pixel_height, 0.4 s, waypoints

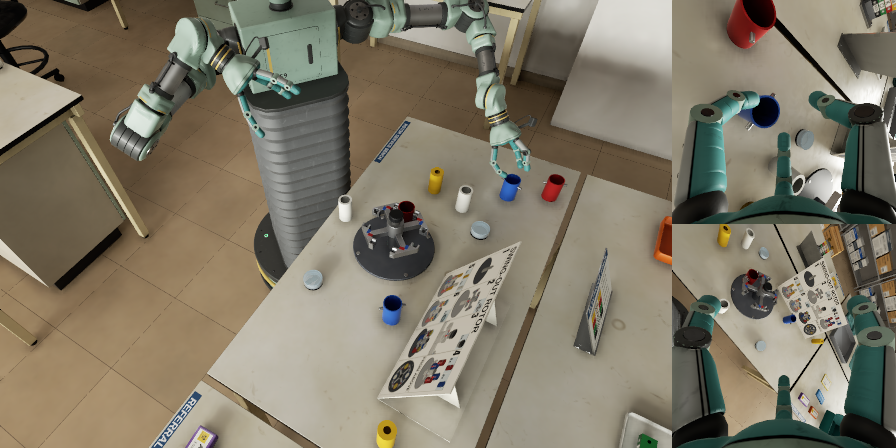R -164 674 918, 73 63 -26, -8 -29 -95, 142, tips 0 -82 147, 71 41 147, -71 41 147. L 518 1032 1042, 38 72 -58, 40 -69 -61, 64, tips 0 40 147, 34 -20 147, -35 -20 147. Base. Camera 1159, -3 78 63, 100 4 0

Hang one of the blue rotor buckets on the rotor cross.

R279105485500500500500 L515178087500481499501t500500500i500500500m500500500 B500500500
